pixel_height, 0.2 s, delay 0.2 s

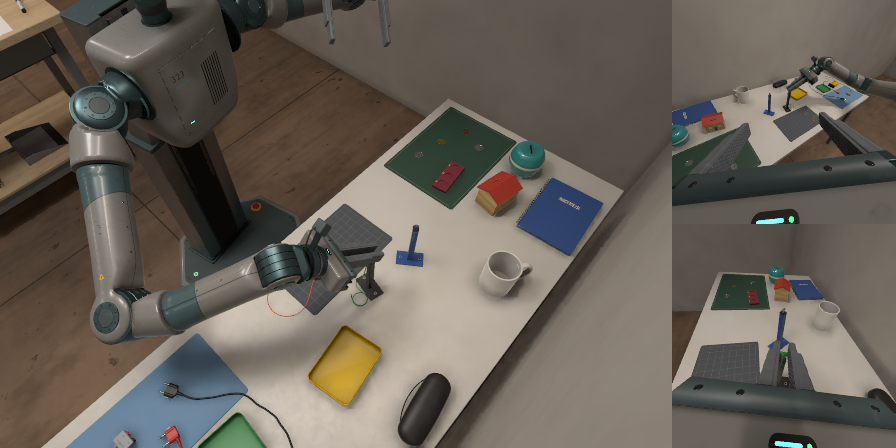R 50 824 476, 70 57 43, 52 0 -86, 14. L 32 610 945, 9 47 -88, -95 -24 -22, 128. Camera 988, -3 83 56, 100 4 0

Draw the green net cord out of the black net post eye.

R384238198500500500496 L359038378
